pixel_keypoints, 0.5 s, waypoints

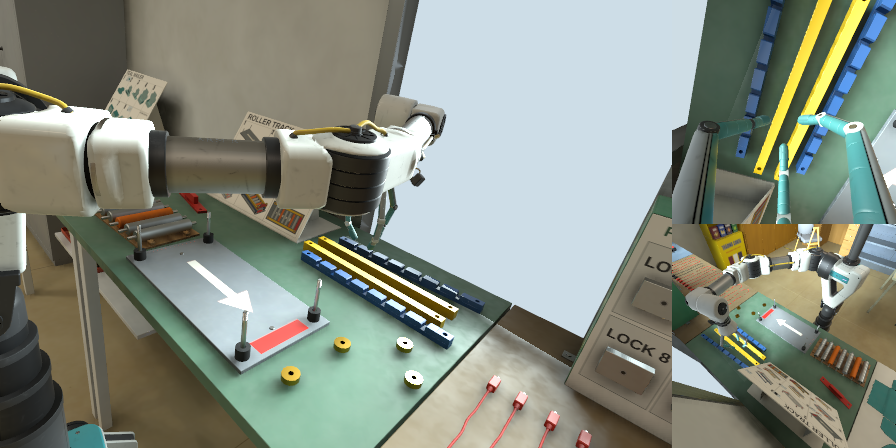R 75 36 907, -17 91 38, -77 12 -63, 49, tips 0 -31 199, 27 15 200, -27 15 200. Base. Camera 453, 16 -91 -38

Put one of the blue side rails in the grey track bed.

R579475513574537520560550504t500500501i500500500m500500500 B500500500
